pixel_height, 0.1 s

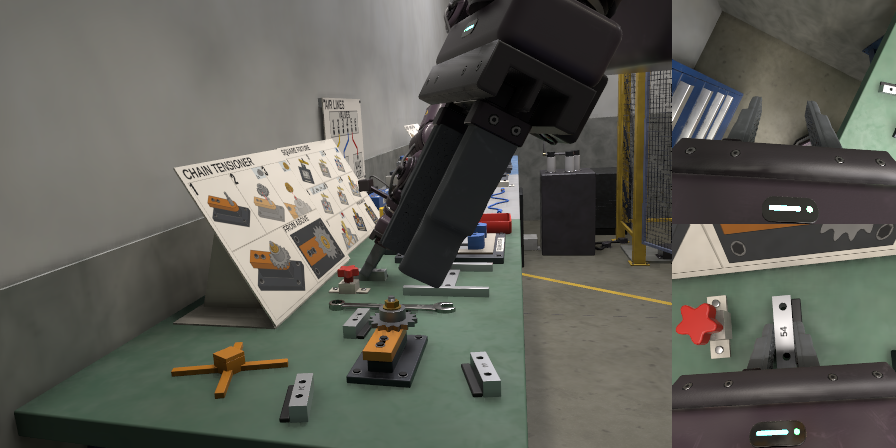R 43 295 1071, -50 85 17, 32 0 95, 20. L 37 66 280, -50 87 -3, -7 0 100, 48. Base. Camera 319, -1 18 98, 100 8 0

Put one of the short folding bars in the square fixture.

R368266026500500500488 L415242253 B500500500
